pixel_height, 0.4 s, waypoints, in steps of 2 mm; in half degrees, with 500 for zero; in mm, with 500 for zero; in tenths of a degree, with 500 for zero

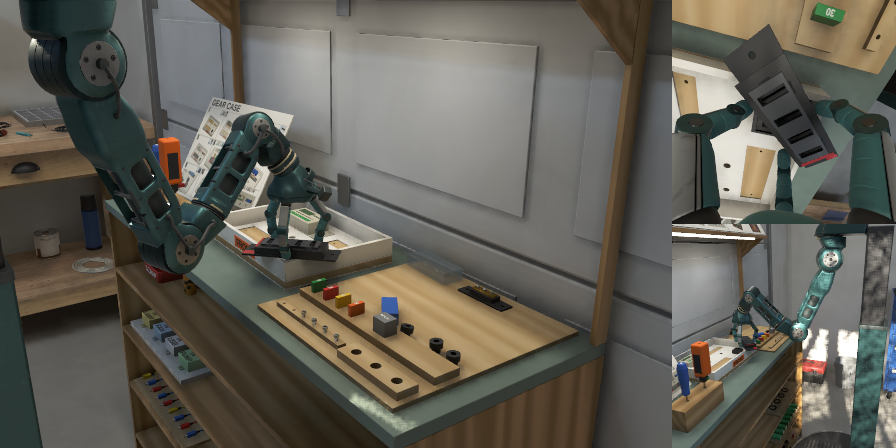R -88 471 1271, 0 100 0, -96 0 -29, 81, tips 0 -49 153, 43 25 153, -41 24 153. Base. Camera 1389, 0 32 95, 100 1 0

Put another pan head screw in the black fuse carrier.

R293241460500500500510t500496500i504502500m494503500 B500500500
